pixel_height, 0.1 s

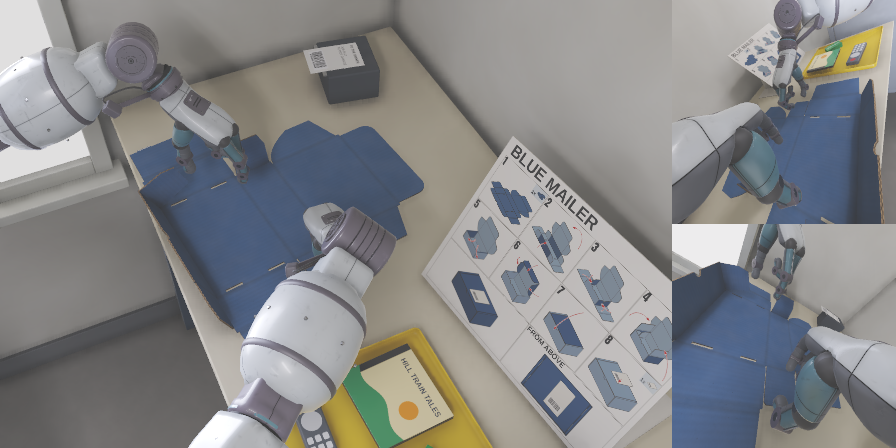R -24 1108 823, -3 100 9, -24 -10 97, 28, tips 23 24 140, 24 92 138, 8 54 93. L -216 1036 970, 4 100 -2, -96 5 29, 54, tips 21 -7 153, 22 -109 154, 8 -54 93. Base. Camera 1141, 0 77 63, 100 0 0

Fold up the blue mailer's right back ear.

R327265016500501500502t501499494i500501497m500500501 L209183086501489503499t500500500m500500500 B500500500
